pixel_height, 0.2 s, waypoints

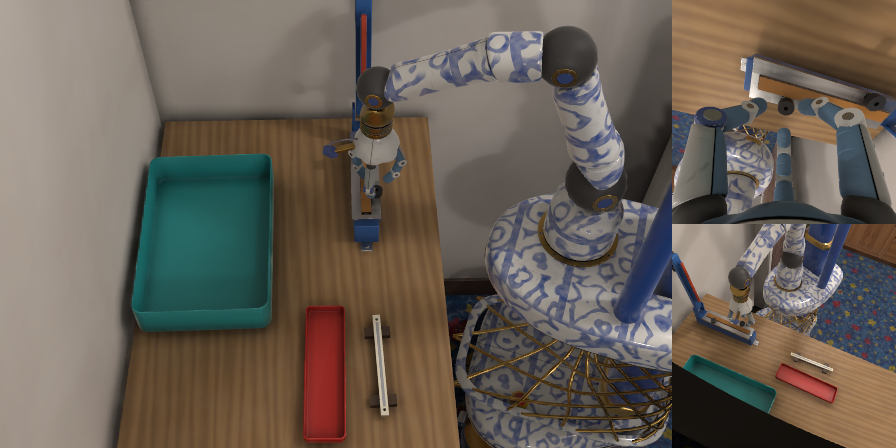R 52 1328 1096, 0 100 0, 23 1 97, 40, tips 0 -31 146, 23 13 146, -23 13 146. Camera 1448, -1 80 60, 100 2 0

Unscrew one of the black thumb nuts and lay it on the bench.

R374179120500500500484t500501500i499500500m501500500
